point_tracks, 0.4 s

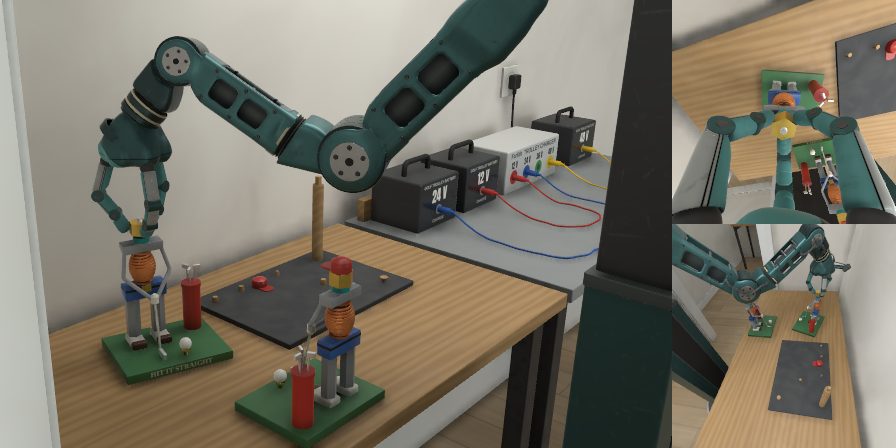R -282 -1 1170, -2 94 33, 100 0 8, 27, tips 0 -22 152, 18 11 152, -19 11 152. Camera 606, 2 -94 -34
0: (134.0, 140.6, 1.130)
1: (122.3, 222.0, 1.168)
2: (155.3, 221.9, 1.172)
3: (0.000, -0.022, 0.152)
4: (0.018, 0.011, 0.152)
5: (-0.019, 0.011, 0.152)

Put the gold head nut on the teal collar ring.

0: (133.8, 140.9, 1.130)
1: (124.3, 226.6, 1.152)
2: (153.4, 217.8, 1.189)
3: (0.000, -0.024, 0.152)
4: (0.021, 0.012, 0.152)
5: (-0.021, 0.012, 0.152)
